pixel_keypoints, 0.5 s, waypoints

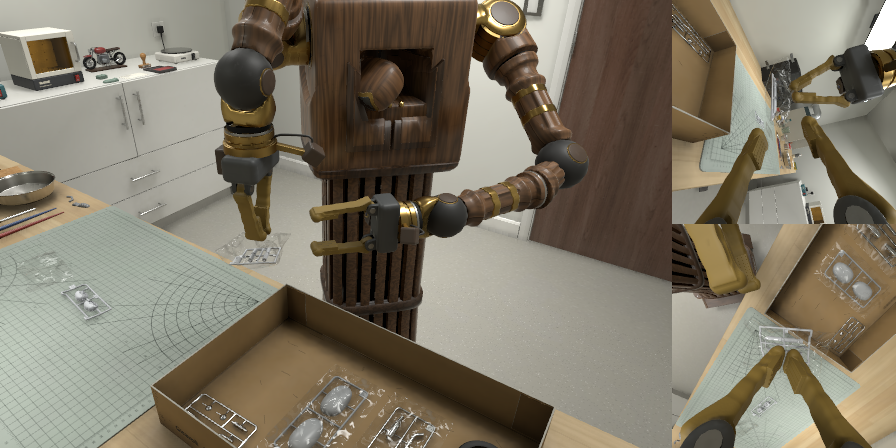R -111 7 683, 0 87 49, -26 47 -84, 1. L -23 12 741, -97 12 -22, 0 -87 -49, 44. Camera 538, 0 -87 -49

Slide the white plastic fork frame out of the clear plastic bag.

R413385498426499497413509498 L558502494
